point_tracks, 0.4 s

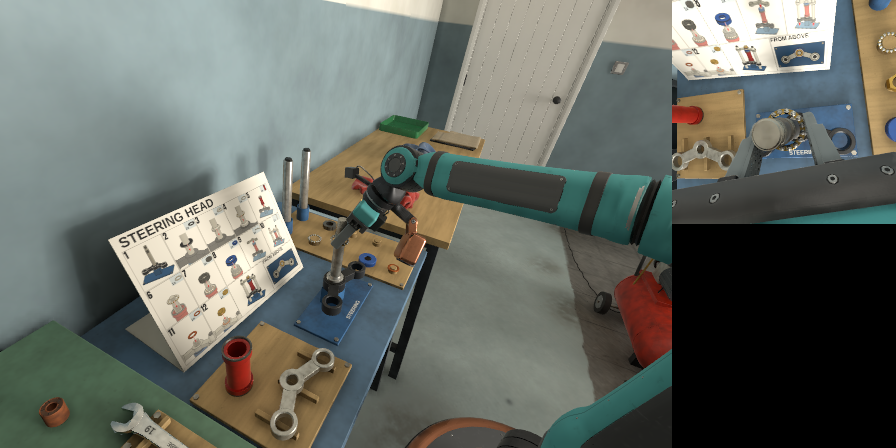R 11 33 798, -60 64 48, 30 -38 88, 44. Camera 642, 11 -85 -52
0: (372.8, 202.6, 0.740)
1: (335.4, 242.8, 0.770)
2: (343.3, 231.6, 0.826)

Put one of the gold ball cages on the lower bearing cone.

0: (367.1, 231.8, 0.780)
1: (332.6, 267.9, 0.814)
2: (339.1, 257.5, 0.861)
